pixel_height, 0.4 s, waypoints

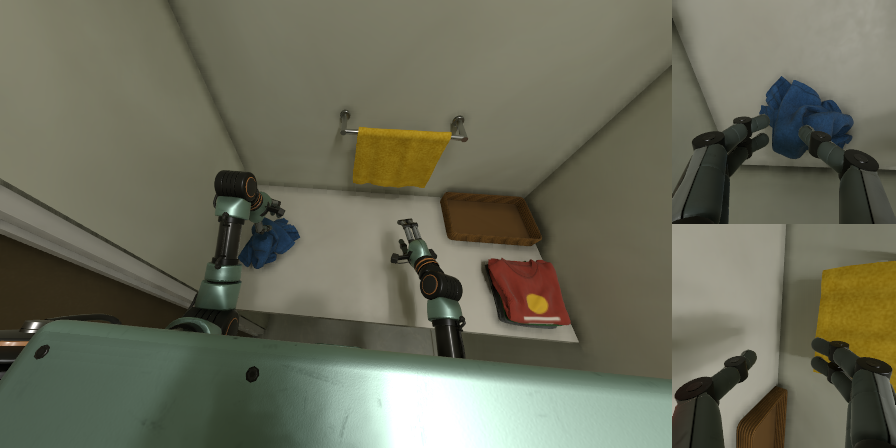R 219 631 373, -13 42 90, -7 -91 42, 60, tips 0 -39 146, 12 38 147, -12 38 147. L -211 612 412, 8 97 25, -34 26 -91, 32, tips 0 25 146, 12 -24 147, -12 -24 146. Base. Head 5 57. Camera 790, 0 84 54, 100 0 0

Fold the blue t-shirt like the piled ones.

R402232159500499501501t500500500i500500500m500500500 L279229133489526506491t500498499i500501500m500503500 B500500500
